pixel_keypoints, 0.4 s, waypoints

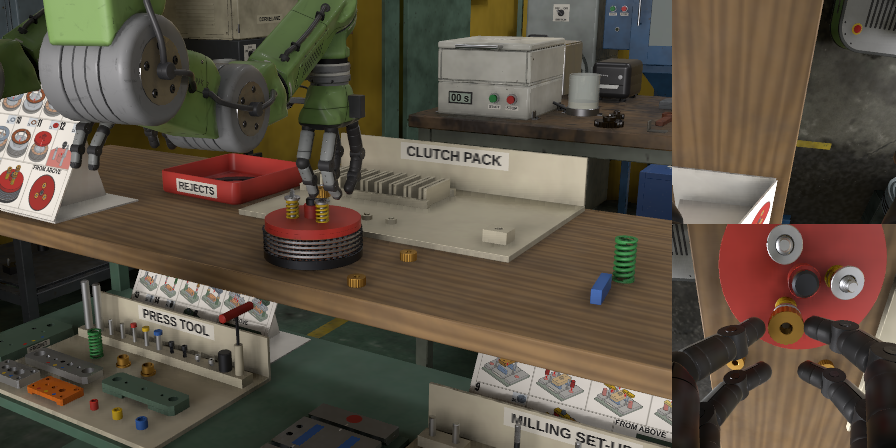R -6 -55 1228, 2 96 27, 49 -25 84, 26, tips 19 -20 147, 18 22 147, -18 18 146, -18 -18 146. L -335 -107 1351, 2 96 27, -48 25 -84, 126, tips 18 91 135, 18 -91 136, -18 -90 136, -18 91 136. Base. Camera 1302, -2 -96 -28

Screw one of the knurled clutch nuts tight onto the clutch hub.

R510326486505456488518446485t500500500i500498500m500502501r500498501 L285287500260412502320387499t500500500i500501500m500500500r500500500
